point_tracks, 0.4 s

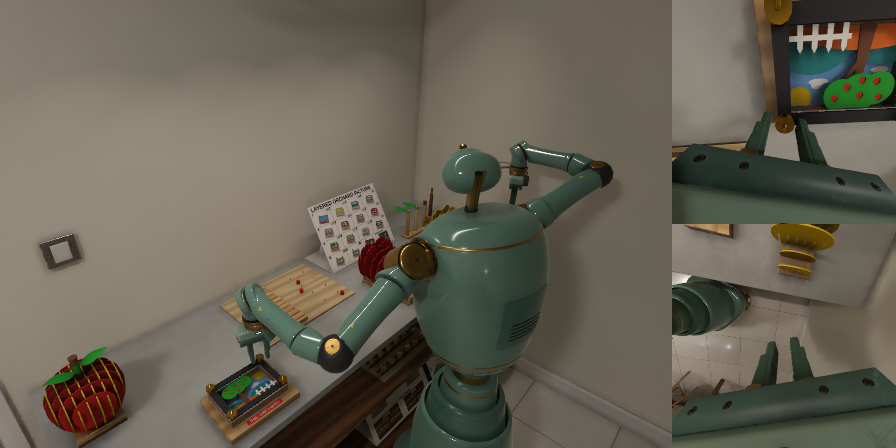R 728 -92 1672, 2 90 44, 37 -41 83, 18. L -229 397 1217, 2 90 43, -89 21 -40, 34. Base. Camera 952, -2 -90 -44
0: (516.4, 173.0, 1.620)
1: (511.3, 202.4, 1.656)
2: (511.4, 199.0, 1.688)
10: (254.5, 323.2, 1.165)
11: (250.0, 358.1, 1.206)
12: (267.5, 351.9, 1.228)
base: (0.000, 0.000, 0.000)

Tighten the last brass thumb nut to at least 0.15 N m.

0: (516.5, 172.9, 1.620)
1: (511.3, 202.3, 1.656)
2: (511.4, 198.9, 1.688)
10: (254.2, 323.1, 1.165)
11: (255.9, 361.5, 1.193)
12: (261.5, 348.4, 1.241)
